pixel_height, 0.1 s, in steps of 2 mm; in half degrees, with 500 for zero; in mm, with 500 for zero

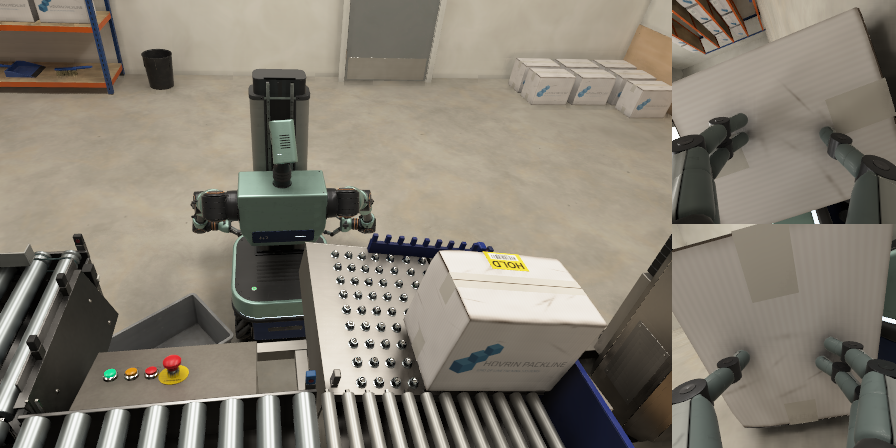R -338 1443 1795, 99 5 16, 15 17 -97, 77, tips 0 -47 145, 12 51 146, -12 43 147. L 30 1453 1855, -99 6 8, 3 92 -39, 79, tips 0 48 145, 12 -47 146, -12 -48 147. Camera 1613, 4 62 79, 100 -7 0

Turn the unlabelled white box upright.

R250219093509500497498t500501501i500495501m500503500 L319217089509497502499t500495500i500500500m500493501
